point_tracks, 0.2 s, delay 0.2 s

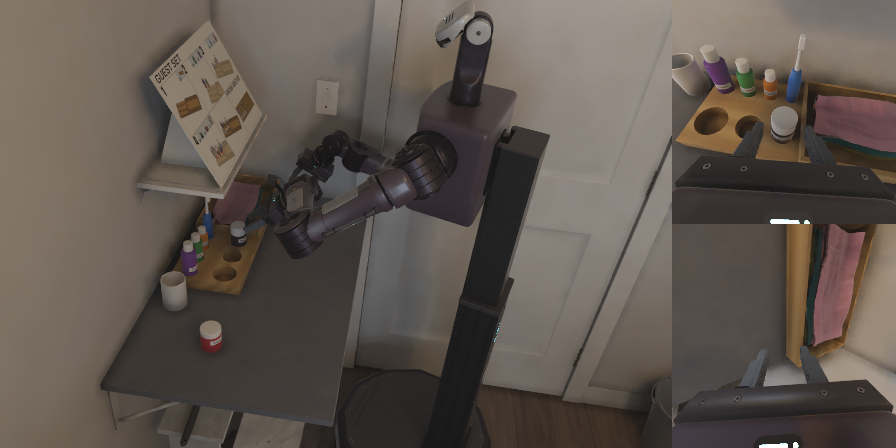R -119 -132 1996, -57 53 62, -81 -50 -31, 45. L -251 -4 1812, -83 44 34, 3 -57 82, 58. Base. Camera 1160, 7 -82 -57
0: (318.7, 159.6, 1.921)
1: (306.3, 187.1, 2.006)
2: (289.6, 176.6, 1.986)
10: (282.1, 203.1, 1.772)
11: (250.9, 214.0, 1.844)
12: (247.0, 229.2, 1.780)
base: (0.000, 0.000, 0.000)

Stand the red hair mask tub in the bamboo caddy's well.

0: (318.6, 159.6, 1.921)
1: (306.2, 187.1, 2.006)
2: (289.5, 176.6, 1.986)
10: (284.7, 201.5, 1.769)
11: (253.2, 212.5, 1.841)
12: (249.5, 227.6, 1.777)
